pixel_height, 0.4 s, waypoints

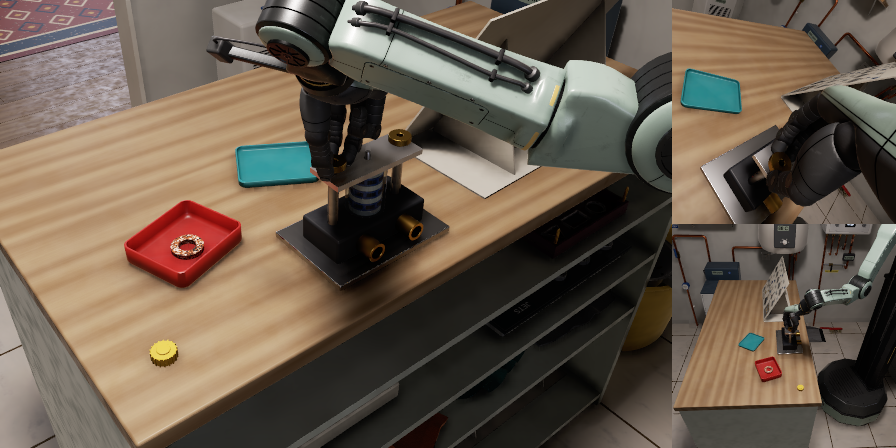R 8 478 736, -1 100 1, 41 -1 91, 21, tips 20 35 148, 31 74 150, 8 75 149, -13 51 67. Camera 628, 1 62 79, 100 -2 0

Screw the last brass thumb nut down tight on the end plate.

R334157149498478499503t500499500i500503500m500502500r500500500
